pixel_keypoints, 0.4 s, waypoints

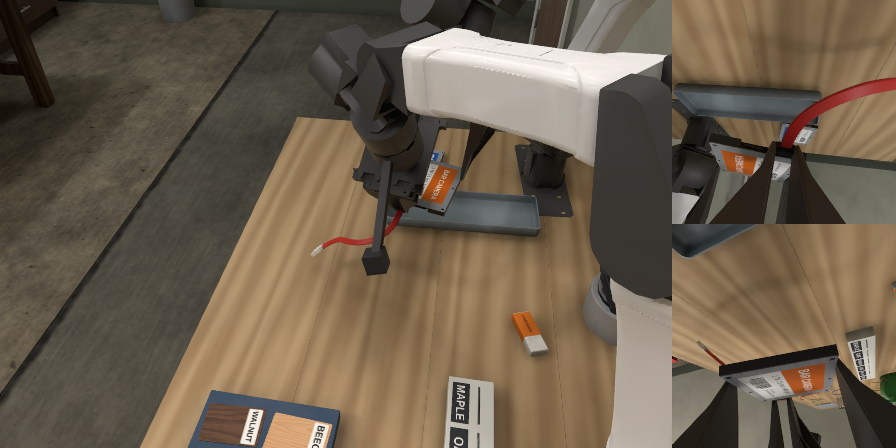R 136 -79 788, -26 96 8, 91 27 -32, 69. L 80 -24 727, 27 21 94, -92 -24 32, 13. Camera 598, -4 -76 -65

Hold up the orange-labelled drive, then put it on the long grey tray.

R625278499572399498629420502 L545426502554466500575473502
